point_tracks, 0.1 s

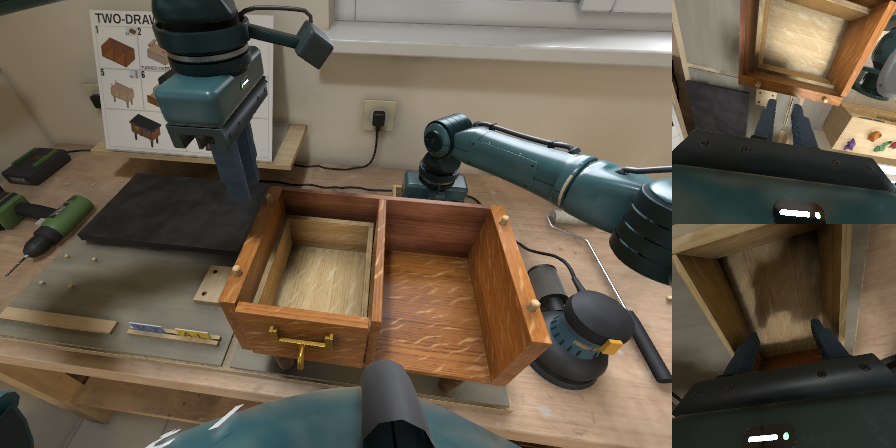R 183 4 657, 0 71 71, 99 9 -9, 72. L -101 -47 343, 0 70 71, -14 70 -70, 22. Base. Head 8 45. Camera 540, 0 -71 -71
0: (435.0, 178.9, 0.573)
1: (400.0, 223.0, 0.661)
2: (444.5, 227.0, 0.653)
10: (212.0, 63.7, 0.258)
11: (235.9, 192.5, 0.328)
12: (249.2, 169.0, 0.358)
base: (0.000, 0.000, 0.000)
head: (0.138, 0.787)

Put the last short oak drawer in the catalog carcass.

0: (434.3, 181.5, 0.577)
1: (390.6, 224.2, 0.667)
2: (453.0, 229.8, 0.656)
head: (0.141, 0.787)
